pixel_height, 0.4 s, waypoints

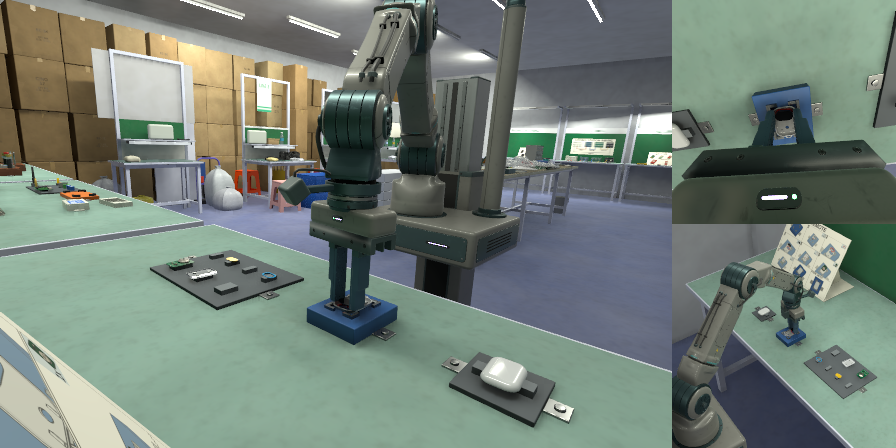R 22 198 459, -1 100 0, -68 -1 73, 26. Camera 240, 1 22 98, 100 -3 0

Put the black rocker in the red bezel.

R346295042500500500515
